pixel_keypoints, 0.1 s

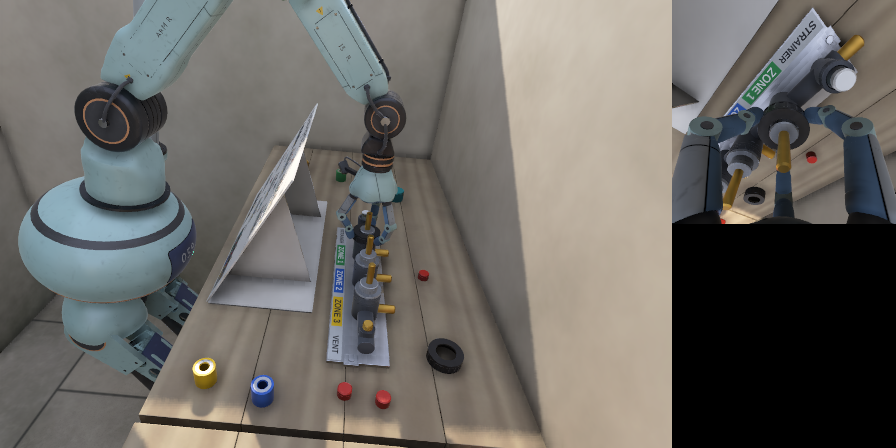R 66 17 828, -8 85 53, 98 -4 21, 51, tips 0 -34 146, 29 17 146, -28 16 146. Base. Camera 521, 8 -84 -53

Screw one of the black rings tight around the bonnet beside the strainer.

R537434500518506516543513486t500518493i478486490m522488490 B500500500
